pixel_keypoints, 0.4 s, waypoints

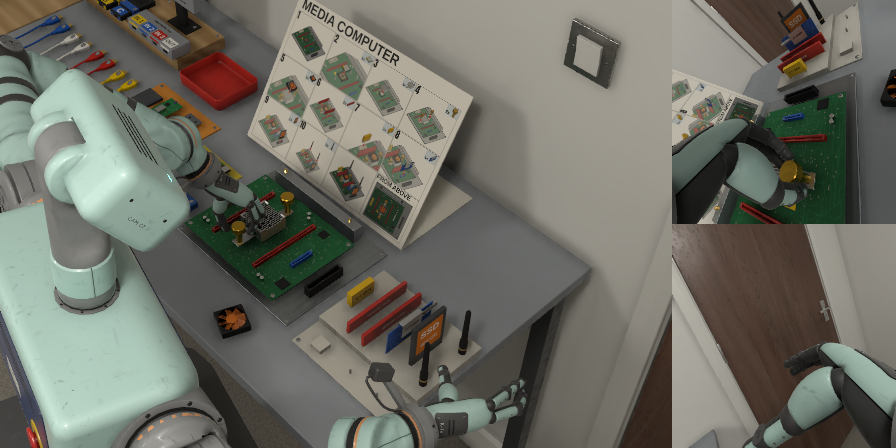R 184 197 1271, 34 -39 86, 94 16 -30, 81, tips 13 -10 103, 18 89 104, 3 90 105. L -168 5 1720, -2 69 72, -100 -3 0, 27, tips 12 -19 105, 18 -59 105, 3 -59 105. Base. Camera 1306, 1 -69 -72

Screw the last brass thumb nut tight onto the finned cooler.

R620810500604718500681742500 L398427500392511495412495506t500501500i500500500m500500500 B500500500
